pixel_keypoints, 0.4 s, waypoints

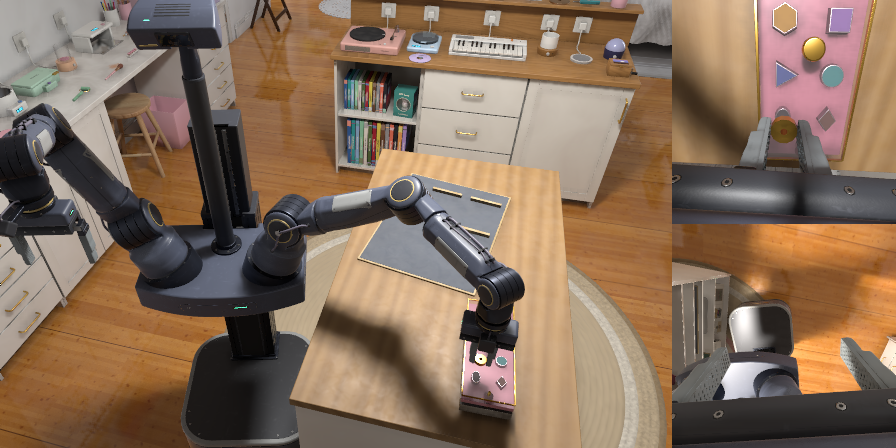R -523 62 1020, 1 76 65, -100 2 0, 110. L 319 294 1180, 1 76 65, 96 18 -23, 25. Base. Camera 1983, -1 -76 -65

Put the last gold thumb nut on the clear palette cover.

R202473500260546500192548500 L663680473657731478648731471 B500500500
